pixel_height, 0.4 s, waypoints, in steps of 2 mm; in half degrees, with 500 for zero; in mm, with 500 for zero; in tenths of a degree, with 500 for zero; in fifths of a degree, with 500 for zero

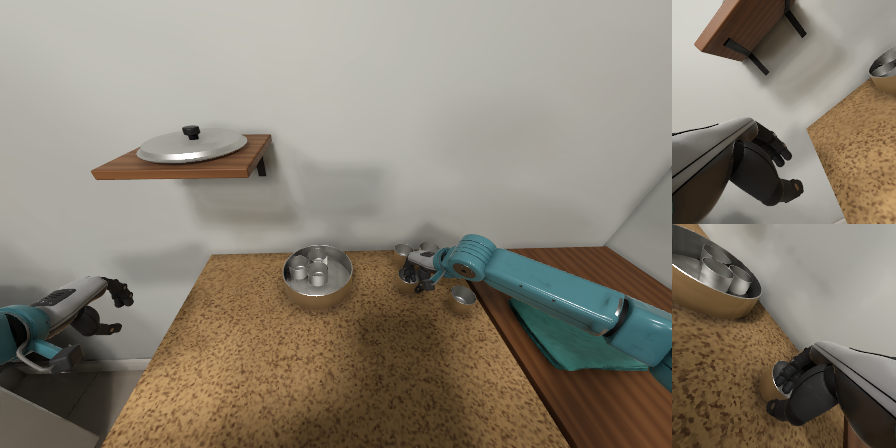R 213 503 428, -1 100 2, -29 -2 96, 21, tips 15 29 125, 22 65 126, 4 65 125. L -406 392 262, -5 95 30, 17 30 -94, 31, tips 15 -24 124, 21 -70 126, 4 -70 125. Base. Head -3 35. Camera 1325, 0 58 82, 100 0 0

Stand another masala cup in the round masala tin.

R413283411500500500488t500506500i500493500m500495500 L118313466500500500499i500501500m500501500 E500500
